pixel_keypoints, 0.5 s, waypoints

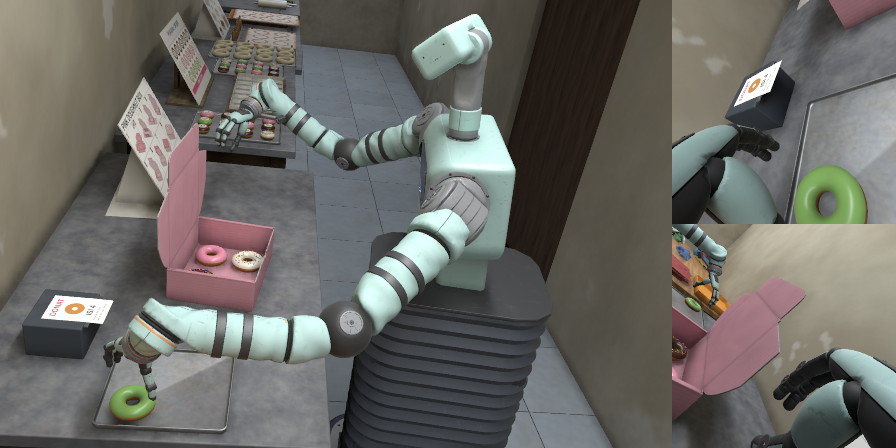R -290 -209 1721, -38 93 2, -40 -14 -91, 35, tips 13 16 104, 18 63 105, 4 63 105. L -351 266 1115, -13 87 47, 74 40 -54, 81, tips 12 18 99, 18 -96 100, 3 -97 101. Base. Camera 1676, 13 -87 -47

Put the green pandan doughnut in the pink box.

R408319500398386502385377498t500501500i500500500m499500500 L296679524313781525283737521t500486505i500516505m500516503 B500500500
